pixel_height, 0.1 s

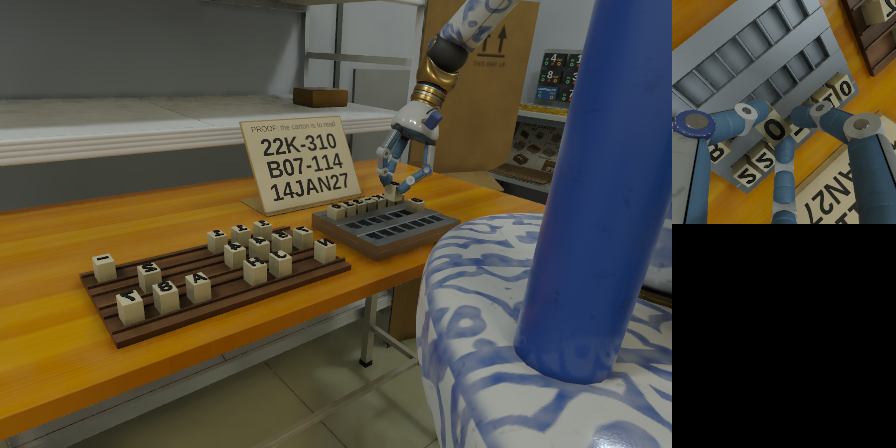R 116 219 787, -34 91 -24, -87 -21 45, 24, tips 0 -23 146, 13 8 143, -20 12 147. Base. Camera 315, 2 37 93, 100 -5 0

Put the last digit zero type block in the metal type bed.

R403181093500500500485t500506498i500499500m505493497 B500500500
